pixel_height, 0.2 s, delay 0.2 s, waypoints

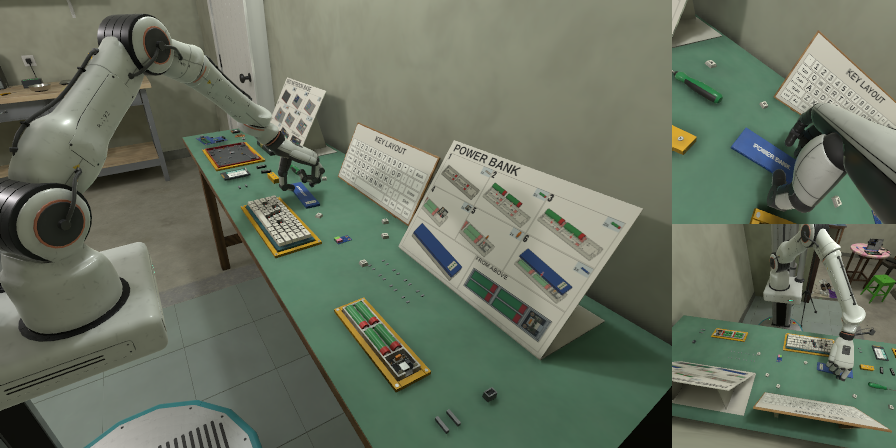R -130 534 1164, 0 100 0, 92 0 39, 30, tips 23 30 157, 23 102 158, 9 61 105, -14 57 94, -30 55 85. Base. Camera 557, -2 50 86, 100 3 0

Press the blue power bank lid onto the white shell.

R302191014500501500499t500500500i500500500m500500500r500500500l500500500 B500500500
